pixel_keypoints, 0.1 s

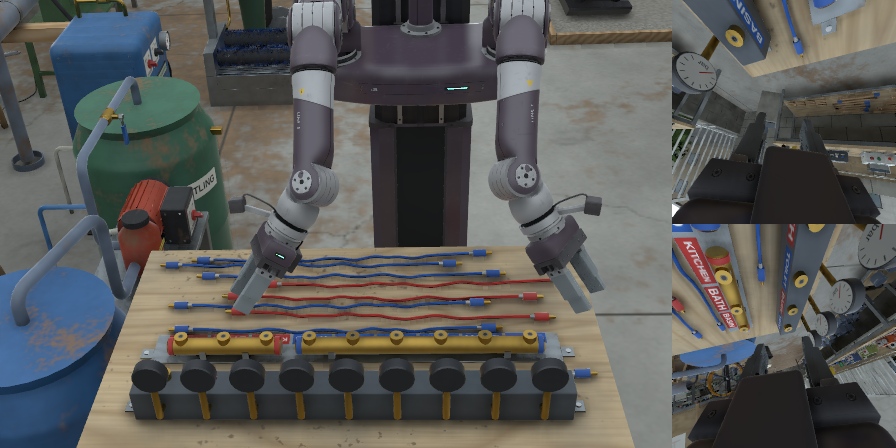R -155 120 1424, -54 81 23, 19 38 -91, 50. L 403 113 1379, 55 82 13, 57 -49 66, 50. Base. Camera 1084, -5 -82 -57

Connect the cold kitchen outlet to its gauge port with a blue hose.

R445534509 L709526508 B500500500
